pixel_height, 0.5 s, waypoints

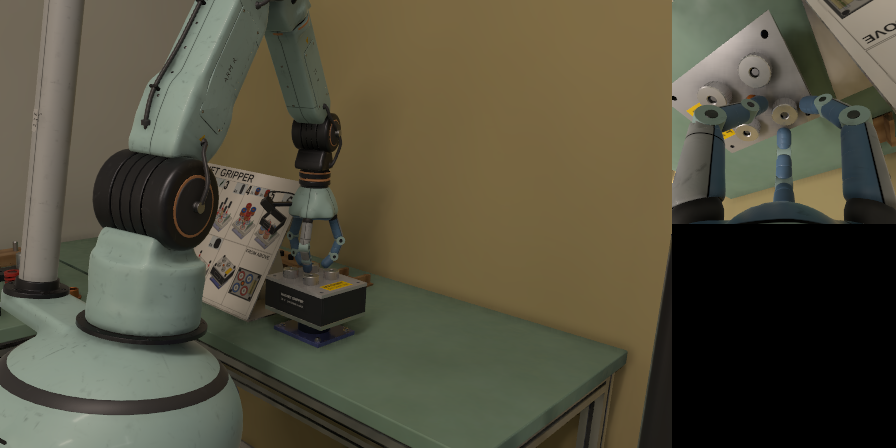R -31 346 1219, 0 100 0, 23 0 97, 39, tips 0 -28 147, 24 14 146, -24 14 146. Base. Camera 472, 1 22 98, 100 -5 0

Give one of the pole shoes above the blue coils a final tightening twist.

R312255137500506500499t500502500i499499499m501500500 B500500500
